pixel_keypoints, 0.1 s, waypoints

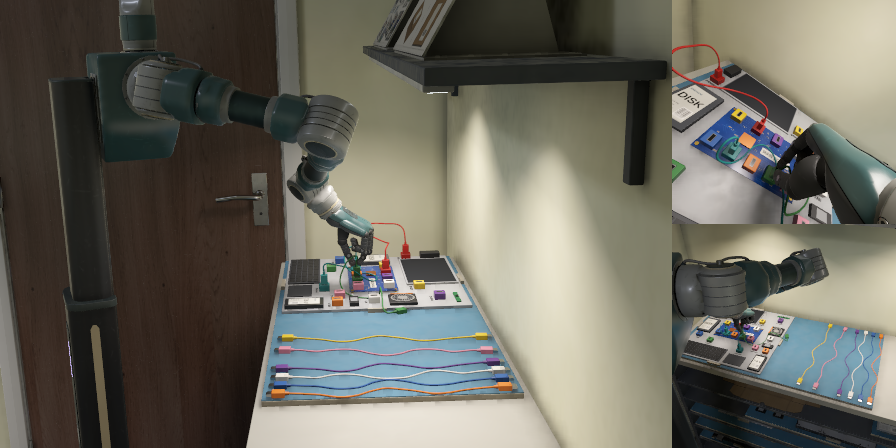R 47 84 1889, 3 95 31, 100 -4 1, 0, tips 15 38 124, 16 54 125, 7 44 69, -10 41 61, -22 40 56. Camera 593, -3 -97 -23

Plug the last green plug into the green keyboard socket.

R518481500t501505499i501495499m500500498r500501498l501500498
